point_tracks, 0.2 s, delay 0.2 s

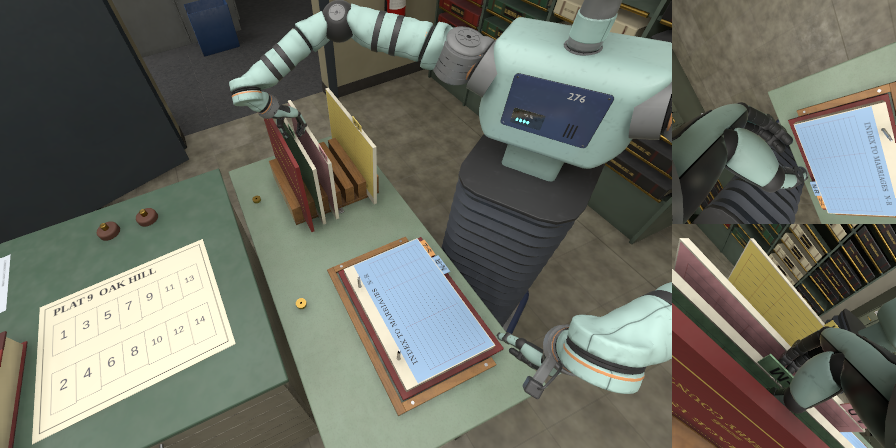R -131 -273 1076, 8 62 78, 92 -36 19, 22, tips 12 22 104, 17 57 105, 3 57 106. L 297 204 606, -43 -7 90, -70 -61 -38, 30, tips 12 -18 104, 17 -60 105, 3 -60 105. Base. Camera 1736, -9 -62 -78
0: (283.8, 97.0, 0.983)
1: (285.1, 134.7, 1.072)
2: (298.1, 130.4, 1.080)
3: (0.012, 0.022, 0.104)
4: (0.017, 0.057, 0.105)
5: (0.003, 0.057, 0.106)
10: (583.8, 375.5, 0.498)
11: (501.8, 335.9, 0.597)
12: (516.6, 350.0, 0.615)
13: (0.012, -0.018, 0.104)
14: (0.017, -0.060, 0.105)
15: (0.003, -0.060, 0.105)
base: (0.000, 0.000, 0.000)

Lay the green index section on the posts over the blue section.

0: (286.6, 108.2, 1.011)
1: (287.9, 144.1, 1.101)
2: (300.7, 139.7, 1.108)
10: (584.1, 375.3, 0.498)
11: (502.0, 335.7, 0.596)
12: (516.9, 349.8, 0.615)
15: (0.004, -0.061, 0.105)
base: (0.000, 0.000, 0.001)
